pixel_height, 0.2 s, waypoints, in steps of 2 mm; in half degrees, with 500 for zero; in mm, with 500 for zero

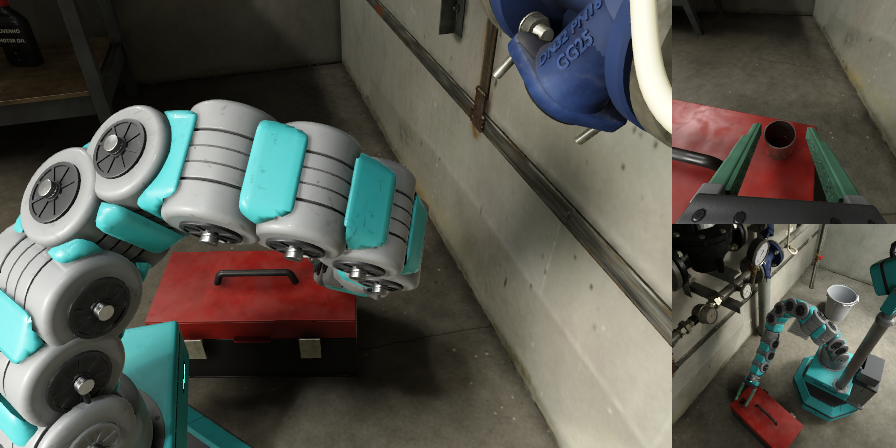R -41 705 806, -13 57 81, 99 4 13, 60. Camera 926, -3 62 78, 100 4 0

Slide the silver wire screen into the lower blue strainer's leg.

R327247113492506502500
